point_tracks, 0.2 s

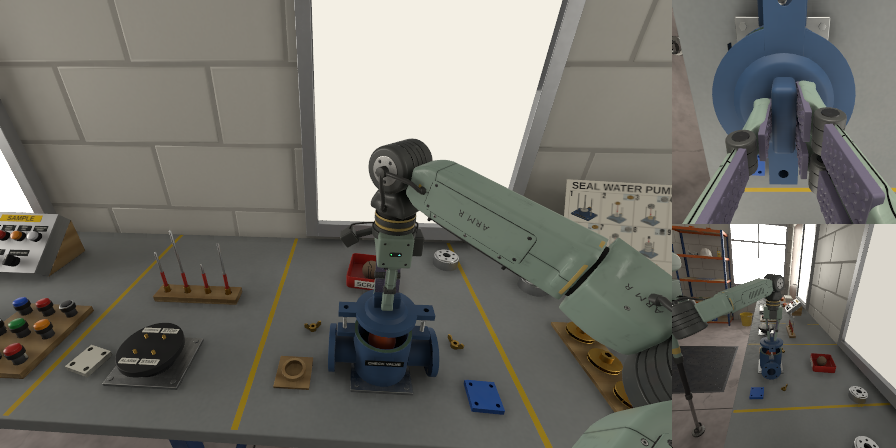R 93 132 556, 0 88 48, 6 -48 88, 16. Base. Camera 1368, 0 -88 -48
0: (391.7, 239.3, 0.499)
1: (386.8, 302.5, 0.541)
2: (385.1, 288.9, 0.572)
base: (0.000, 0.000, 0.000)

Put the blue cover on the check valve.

0: (391.1, 240.4, 0.498)
1: (385.5, 300.5, 0.547)
2: (384.6, 292.9, 0.565)
